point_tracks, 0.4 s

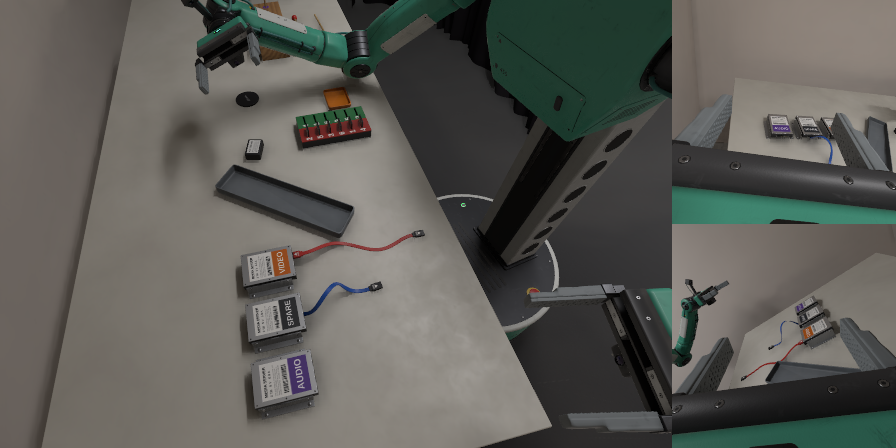R -210 -297 709, 23 84 -50, -90 38 23, 110. L 217 129 355, -99 7 9, -1 -84 54, 102. Camera 647, -2 -57 -82
0: (223.5, 36.3, 0.769)
1: (255.9, 55.4, 0.694)
2: (201.0, 87.0, 0.724)
10: (687.2, 349.3, 0.344)
11: (536.0, 295.3, 0.387)
12: (578.9, 425.4, 0.322)

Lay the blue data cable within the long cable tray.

0: (223.2, 36.3, 0.769)
1: (255.5, 55.4, 0.694)
2: (200.7, 86.9, 0.724)
10: (606.7, 307.7, 0.378)
11: (473.2, 284.0, 0.422)
12: (508.1, 384.8, 0.373)
